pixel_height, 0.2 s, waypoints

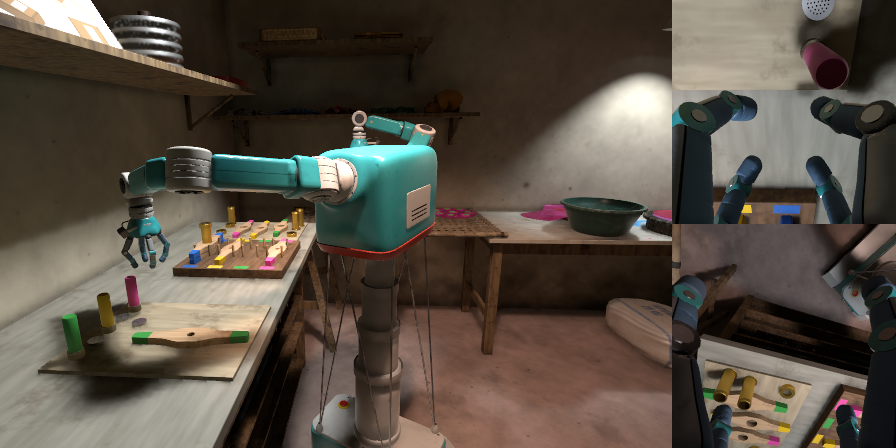R 105 187 1768, 0 100 0, -54 0 -84, 126, tips 0 -73 123, 72 0 123, 0 72 123, -72 0 123. L -523 358 1005, 1 100 0, -77 1 -64, 54, tips 0 34 123, 34 0 123, 0 -33 123, -34 0 123. Base. Camera 499, 0 25 97, 100 1 0

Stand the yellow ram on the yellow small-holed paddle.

R358166311 L118275136500500502499t500499500i500500500m500499500r500500500 B500500500
